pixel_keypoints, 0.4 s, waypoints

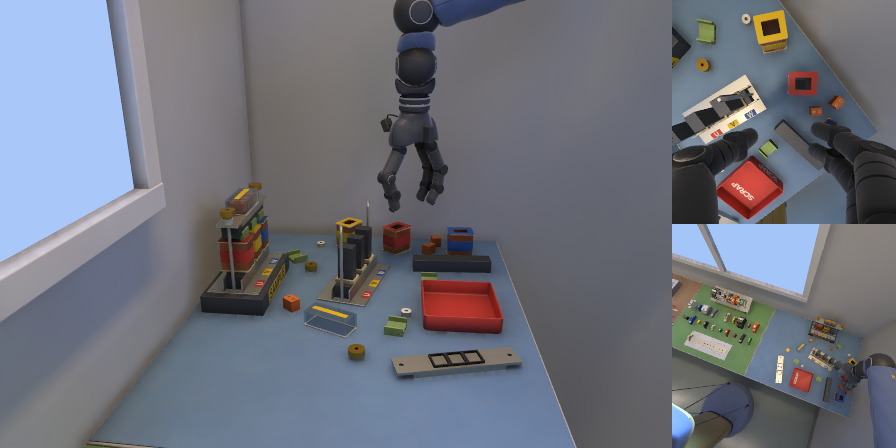R 156 -56 1102, 2 93 36, 80 -22 55, 67, tips 0 -46 176, 15 44 178, -15 44 178. Base. Camera 1322, -1 -94 -34

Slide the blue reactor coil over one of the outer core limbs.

R610391539588475552624472520t500500500i500500500m500500500 B500500500
